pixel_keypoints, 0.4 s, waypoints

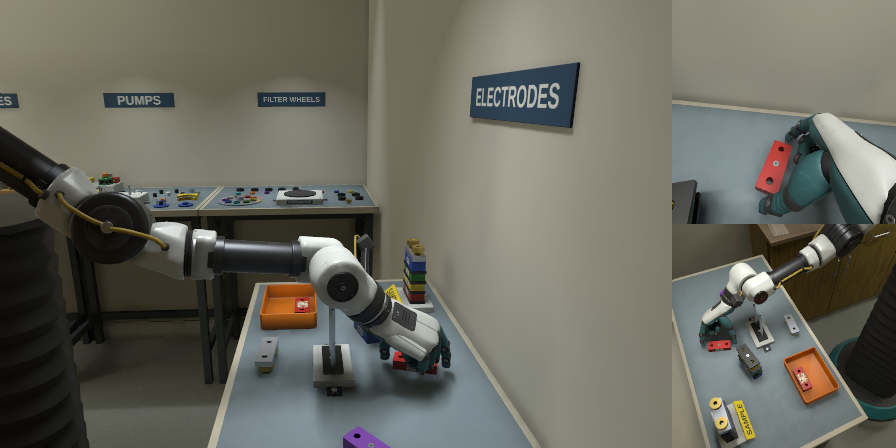R 130 219 767, 12 76 64, 97 6 -25, 57, tips 15 -3 125, 15 96 125, 6 43 74, -10 40 66, -22 39 59. Base. Camera 432, 0 -97 -26

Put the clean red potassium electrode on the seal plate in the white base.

R577632508553697508603706506t500500500i500501500m500500500l500500500 B500500500
